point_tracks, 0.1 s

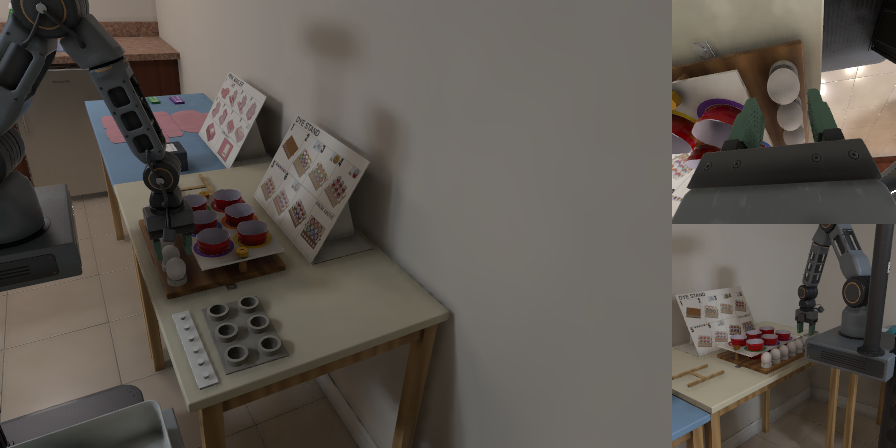R -365 57 1077, -5 87 49, -87 20 -44, 52. Base. Camera 705, 6 -87 -49
0: (165.7, 200.6, 1.018)
1: (188.3, 244.8, 1.093)
2: (155.3, 251.9, 1.061)
base: (0.000, 0.000, 0.000)

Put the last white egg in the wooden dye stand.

0: (160.8, 180.0, 0.991)
1: (192.8, 225.1, 1.075)
2: (140.1, 235.2, 1.025)
